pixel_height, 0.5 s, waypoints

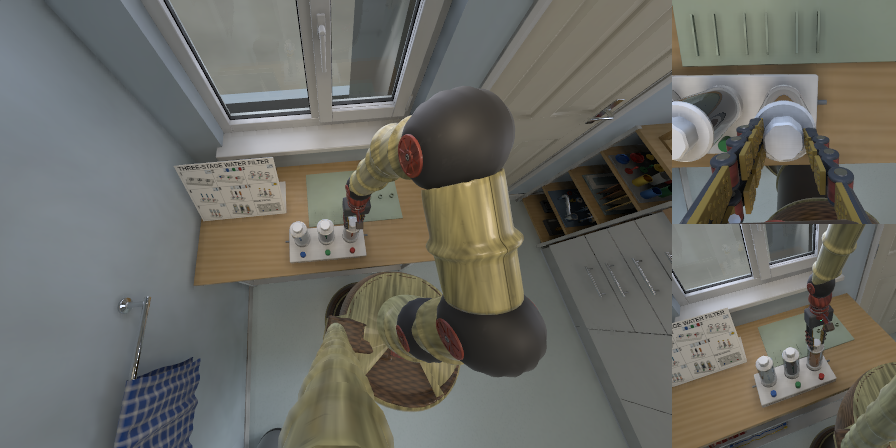R 72 852 336, 0 100 -1, 99 0 12, 40. Camera 1065, 0 93 36, 100 0 0

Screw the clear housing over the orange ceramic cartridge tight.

R352221212500637500491
